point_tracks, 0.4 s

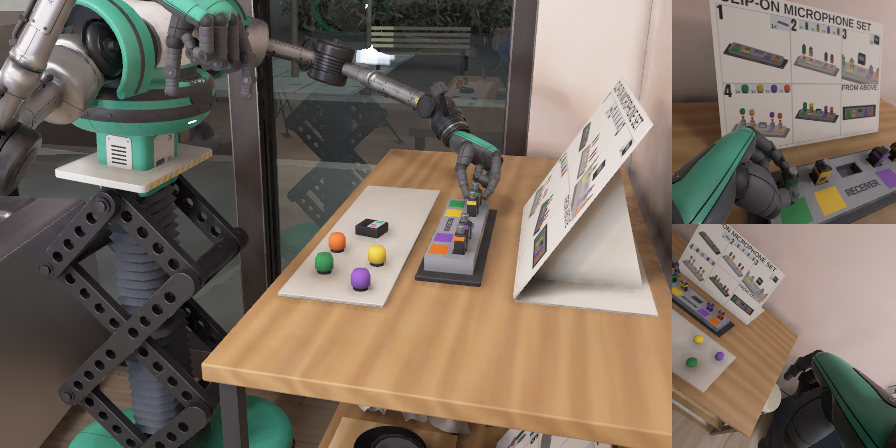R -147 -162 826, 0 93 37, 98 8 -20, 55, tips 15 -3 125, 15 90 126, 6 44 74, -10 40 66, -22 39 60. L 263 -59 1309, -19 90 -38, -96 -8 28, 10, tips 16 -29 124, 16 -62 125, 7 -45 62, -10 -42 56, -22 -42 51. Base. Camera 1312, -1 -94 -34
0: (203.5, -22.2, 0.782)
1: (180.7, 84.2, 0.834)
2: (240.3, 86.9, 0.819)
3: (0.015, -0.003, 0.125)
4: (0.015, 0.090, 0.126)
5: (0.006, 0.044, 0.074)
6: (-0.010, 0.040, 0.066)
7: (-0.022, 0.039, 0.060)
10: (483.1, 136.4, 1.355)
11: (468.1, 190.9, 1.313)
12: (484.2, 192.0, 1.305)
13: (0.016, -0.029, 0.124)
14: (0.016, -0.062, 0.125)
15: (0.007, -0.045, 0.062)
16: (-0.010, -0.042, 0.056)
17: (-0.022, -0.042, 0.051)
base: (0.000, 0.000, 0.000)

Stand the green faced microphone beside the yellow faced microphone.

0: (265.8, 4.5, 0.858)
1: (238.0, 97.7, 0.912)
2: (290.8, 100.6, 0.915)
3: (0.015, 0.003, 0.124)
4: (0.015, 0.088, 0.126)
5: (0.006, 0.044, 0.075)
6: (-0.010, 0.041, 0.066)
7: (-0.021, 0.039, 0.059)
10: (482.7, 118.5, 1.346)
11: (464.6, 173.9, 1.310)
12: (486.5, 175.3, 1.298)
13: (0.016, -0.020, 0.124)
14: (0.016, -0.072, 0.125)
15: (0.007, -0.045, 0.066)
16: (-0.010, -0.041, 0.058)
17: (-0.022, -0.041, 0.052)
